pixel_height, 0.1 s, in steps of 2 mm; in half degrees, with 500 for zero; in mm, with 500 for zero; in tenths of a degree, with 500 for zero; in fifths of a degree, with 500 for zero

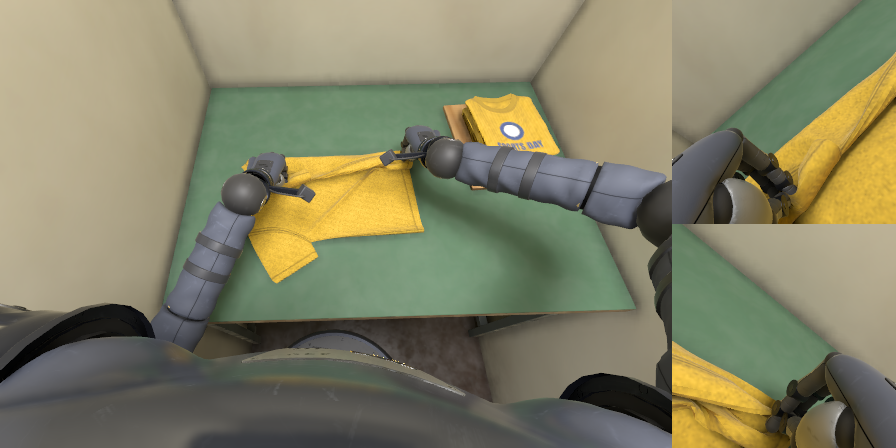R 179 602 492, -1 98 20, -4 -20 98, 0, tips 14 57 117, 22 45 122, 4 59 128, -13 48 121, -28 50 110. L -130 600 412, 1 98 20, -6 20 -98, 0, tips 11 -51 120, 21 -55 126, 4 -58 126, -12 -50 122, -28 -52 109. Base. Head 8 63. Camera 1417, 0 89 45, 100 0 0

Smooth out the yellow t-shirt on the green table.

R406158405501500500500t505516490i498490495m501485493r500500500l500500500 L281184406501500500500t508478487i498520491m501512495r500500500l500500500 B500500500
